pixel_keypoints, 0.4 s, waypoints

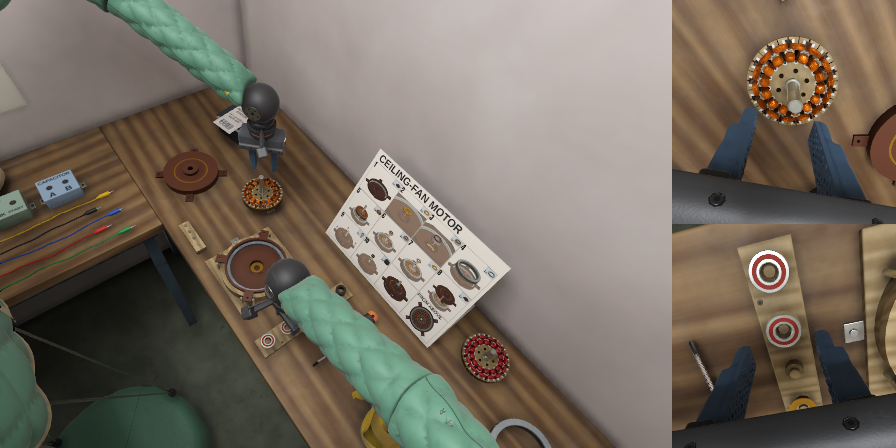R -113 225 935, -10 56 82, -62 -68 38, 50. L -193 -159 1080, -10 56 82, -99 -15 -2, 43. Base. Camera 1801, 10 -56 -82

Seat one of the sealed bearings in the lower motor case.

R451622538460667535443634534 L426361501 B500500500
